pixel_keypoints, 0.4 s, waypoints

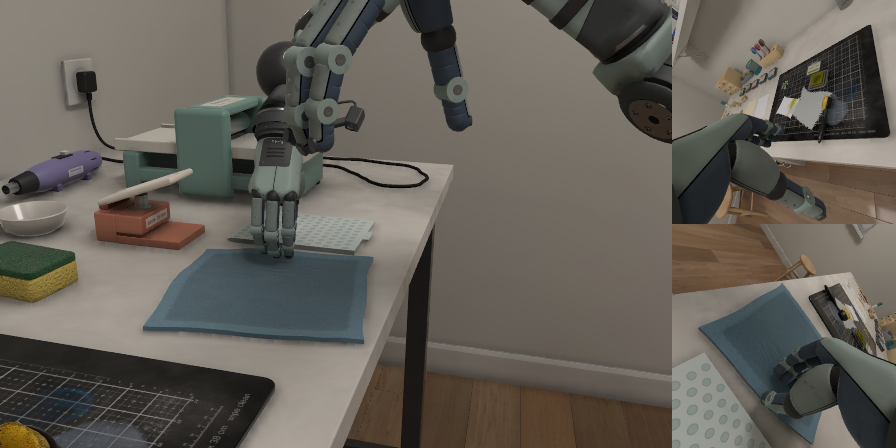R -56 20 728, 0 92 39, -10 38 -92, 22, tips 13 22 105, 18 57 105, 3 57 106, -11 57 102. L 26 -55 336, -1 95 32, 87 -15 47, 81, tips 13 10 103, 18 -89 104, 3 -89 105, -11 -90 102. Camera 275, 1 -95 -32

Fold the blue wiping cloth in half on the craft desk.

R449374523455518511447538504t500500500i500499500m500501500r500500500 L556075498621335499463355498
